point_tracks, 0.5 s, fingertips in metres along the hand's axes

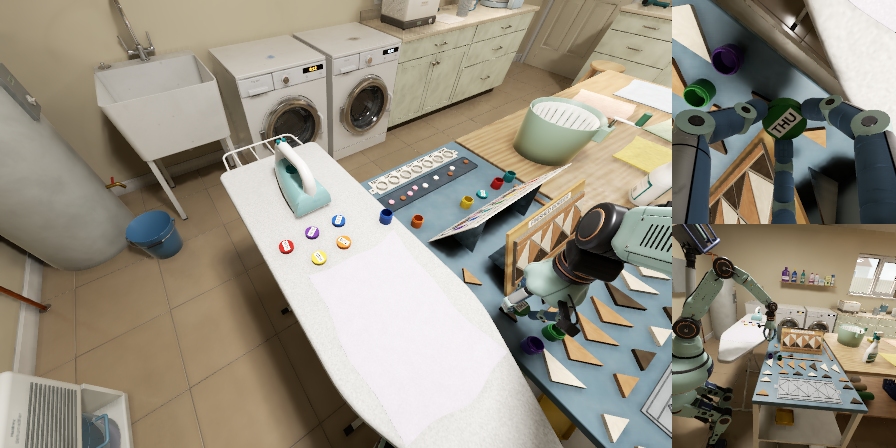R 399 175 553, 0 64 77, -65 -58 49, 33, tips 0 -24 146, 21 12 146, -22 12 146. Base. Camera 665, 0 -64 -77
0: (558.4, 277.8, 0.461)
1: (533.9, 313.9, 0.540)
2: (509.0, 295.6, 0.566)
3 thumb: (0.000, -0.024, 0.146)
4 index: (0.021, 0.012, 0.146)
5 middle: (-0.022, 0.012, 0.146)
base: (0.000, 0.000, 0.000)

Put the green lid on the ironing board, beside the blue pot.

0: (480.5, 236.4, 0.502)
1: (466.4, 271.3, 0.588)
2: (449.4, 263.9, 0.600)
3 thumb: (0.000, -0.015, 0.143)
4 index: (0.009, 0.006, 0.140)
5 middle: (-0.010, 0.006, 0.141)
